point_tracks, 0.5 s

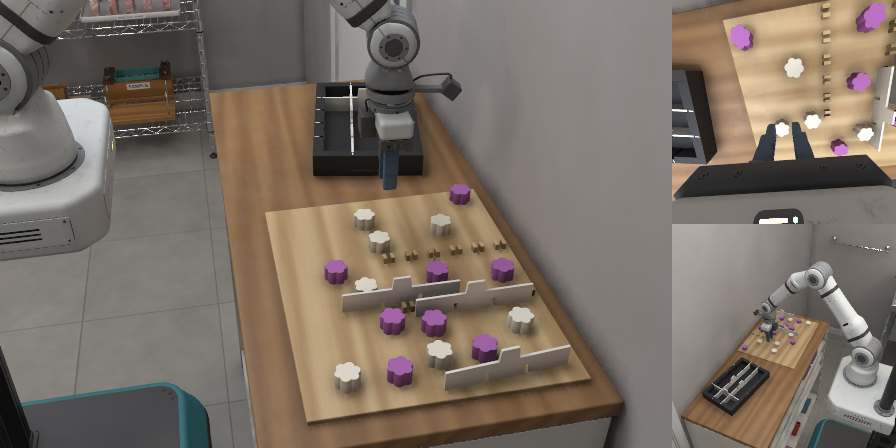R 79 -73 1182, 1 81 58, 13 58 -81, 22. Base. Camera 723, -1 -82 -57
0: (389.2, 104.2, 1.112)
1: (384.3, 167.9, 1.199)
2: (389.4, 182.4, 1.165)
base: (0.000, 0.000, 0.000)

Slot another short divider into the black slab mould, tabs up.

0: (400.7, 149.3, 1.010)
1: (393.8, 216.0, 1.096)
2: (400.9, 233.2, 1.061)
